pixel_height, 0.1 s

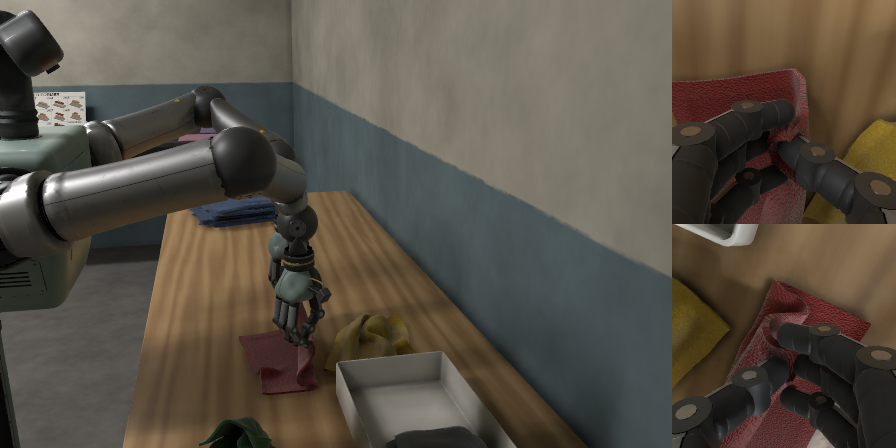R -69 568 1113, 2 100 1, -77 2 -63, 1, tips 0 -6 143, 23 5 145, 0 13 147, -23 3 144. L -105 564 1330, 2 100 0, 98 -2 20, 2, tips 0 5 143, 23 -3 144, 0 -14 148, -23 -3 145. Base. Camera 674, 0 29 96, 100 0 0

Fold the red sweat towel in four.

R312331114500503501499t500509496i500498499m500489496r500500500 L295287114500500501498t500490495i500501500m500513496r500502499
